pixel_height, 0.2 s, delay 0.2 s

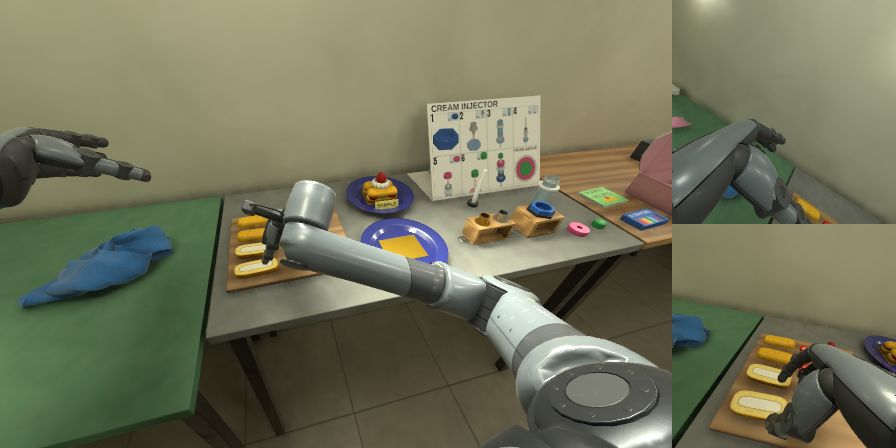R -151 422 433, -45 89 -10, -9 7 99, 28, tips 17 16 124, 26 77 125, 6 44 75, -13 40 67. L -309 171 350, 45 52 73, 83 5 -55, 96, tips 17 13 122, 29 -106 123, 6 -107 125, -18 -107 121. Base. Head -23 39. Camera 503, 0 63 78, 100 0 0

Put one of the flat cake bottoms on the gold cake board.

R261252067500500500501t500500500i500500500m500500500r500500501 L115161332 B500500500
